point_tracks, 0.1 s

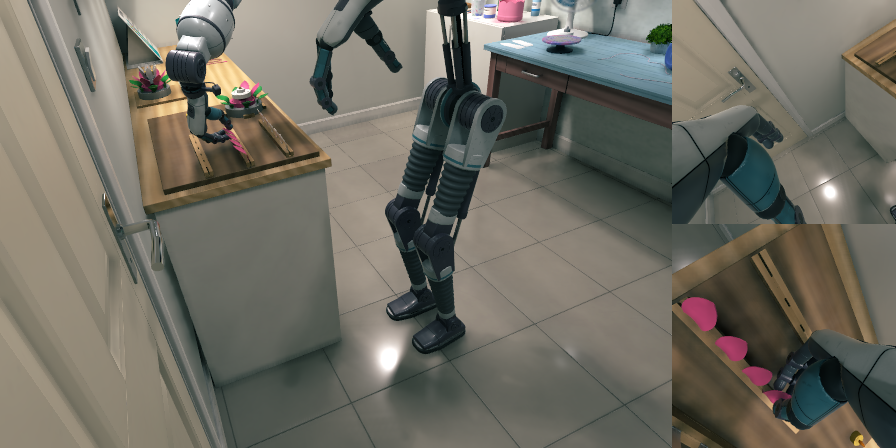R -347 -293 1421, 47 9 88, -57 79 22, 10, tips 22 43 153, 34 74 154, 9 72 154. L 45 -255 820, 34 70 62, 85 -52 12, 119, tips 22 14 152, 30 -130 154, 6 -130 154. Base. Camera 1398, -7 -83 -56
0: (195.7, 117.8, 1.315)
1: (226.4, 125.3, 1.417)
2: (221.4, 133.2, 1.424)
3: (0.022, 0.043, 0.153)
4: (0.034, 0.074, 0.154)
5: (0.009, 0.072, 0.154)
10: (337.6, 15.8, 0.745)
11: (392.0, 63.4, 0.828)
12: (327.1, 100.2, 0.811)
13: (0.022, 0.014, 0.152)
14: (0.030, -0.130, 0.154)
15: (0.006, -0.130, 0.154)
base: (0.000, 0.000, 0.000)

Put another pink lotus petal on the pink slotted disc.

0: (195.6, 117.8, 1.315)
1: (225.8, 126.2, 1.418)
2: (222.0, 132.3, 1.423)
3: (0.022, 0.047, 0.153)
4: (0.034, 0.070, 0.154)
5: (0.009, 0.068, 0.154)
